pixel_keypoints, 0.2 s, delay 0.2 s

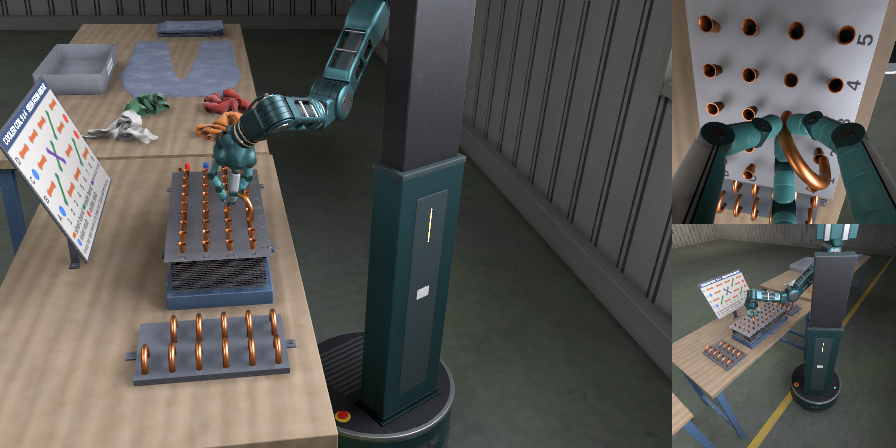R -242 -61 1566, -21 82 54, 94 32 -12, 7, tips 0 -11 152, 10 6 152, -11 6 152. Base. Camera 869, 3 -89 -46

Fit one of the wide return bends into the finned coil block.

R398394494388461493396466494t500508496i488493493m512493493 B500500500
